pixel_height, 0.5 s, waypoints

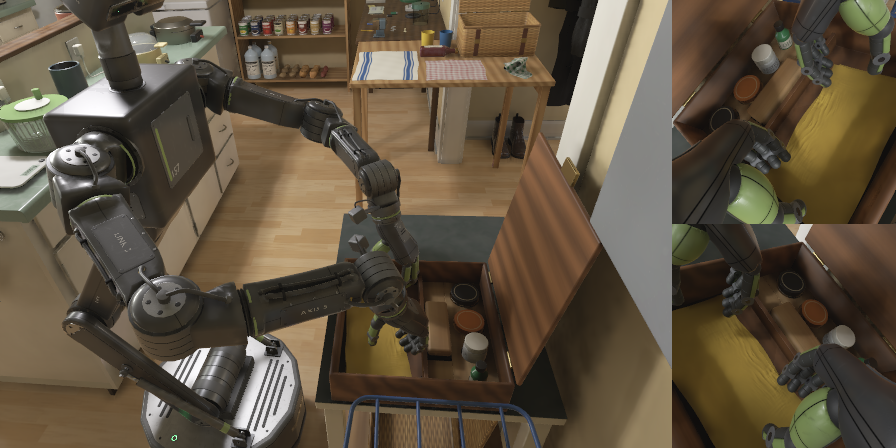R 62 692 552, -32 95 4, 89 29 35, 46, tips 15 17 124, 21 77 125, 4 78 125, -13 78 122, -27 80 109. L 68 692 710, -34 94 4, -80 -31 52, 45, tips 15 -17 124, 21 -77 125, 4 -77 125, -12 -78 121, -28 -80 109. Base. Camera 761, -3 60 80, 100 5 0

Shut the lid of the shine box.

R386324105500500500501t500500500i500500500m500500500r500500500l500500500 L383265105500500500501t500500500i500500500m500500500r500500500l500500500 B500500500
